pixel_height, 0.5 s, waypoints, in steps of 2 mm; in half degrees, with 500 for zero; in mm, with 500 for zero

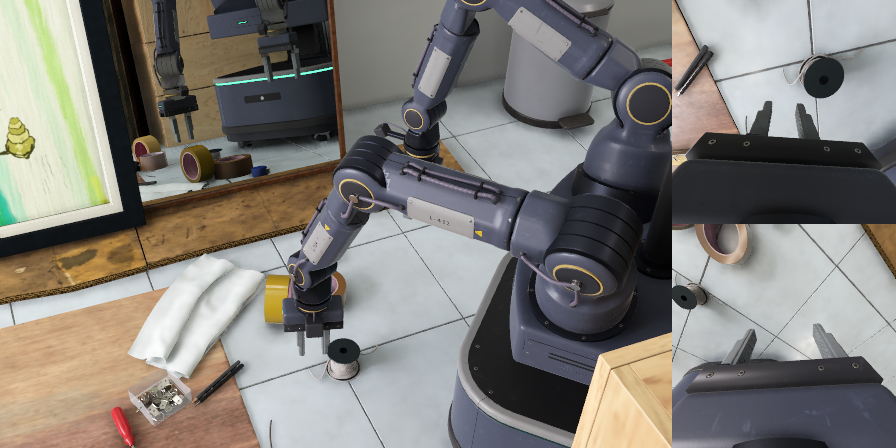R 176 1215 1461, 0 100 0, 42 0 91, 82. L -33 1354 1178, 0 100 0, 100 0 10, 33. Camera 1465, 1 66 75, 100 -1 0

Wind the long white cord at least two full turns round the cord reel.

R415199125500500500500 L311343101499499500527
